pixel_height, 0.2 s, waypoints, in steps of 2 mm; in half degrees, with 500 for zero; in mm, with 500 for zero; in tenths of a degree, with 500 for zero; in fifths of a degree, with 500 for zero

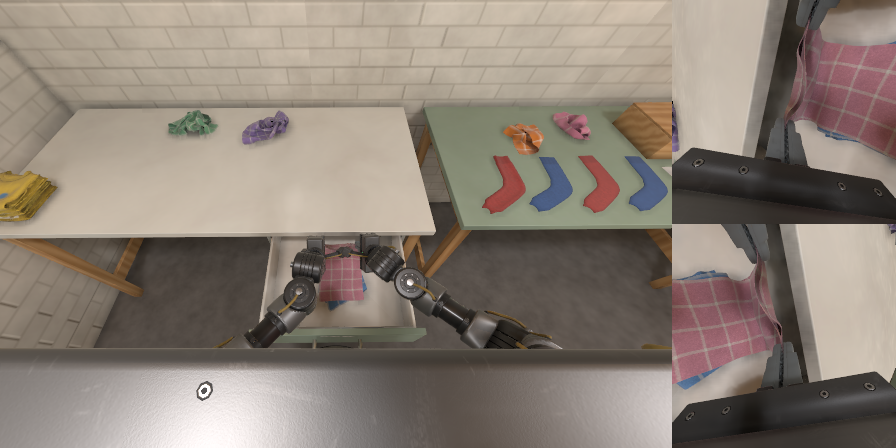R 77 749 397, -25 72 64, -2 -67 74, 2. L -49 754 393, 10 74 67, 3 67 -74, 2. Base. Head 0 57. Camera 1528, 0 84 54, 100 0 0

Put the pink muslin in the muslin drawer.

R358247387499500500498 L320248385498500500498 B500500500
